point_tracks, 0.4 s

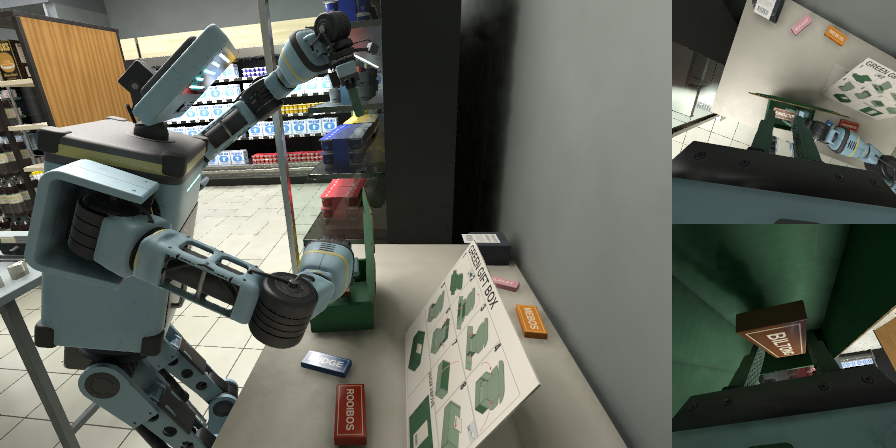R 12 168 1078, 6 48 88, -100 7 3, 57. L 60 -297 969, 33 88 34, 2 35 -94, 25. Base. Camera 604, -7 -93 -35
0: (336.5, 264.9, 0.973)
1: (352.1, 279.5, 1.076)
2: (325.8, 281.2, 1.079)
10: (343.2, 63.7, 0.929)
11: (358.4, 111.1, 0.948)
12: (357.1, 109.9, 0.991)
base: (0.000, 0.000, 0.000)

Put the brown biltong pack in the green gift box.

0: (337.5, 278.2, 0.986)
1: (351.3, 291.3, 1.090)
2: (328.7, 292.9, 1.092)
10: (343.0, 63.7, 0.928)
11: (358.2, 111.1, 0.948)
12: (356.9, 109.9, 0.990)
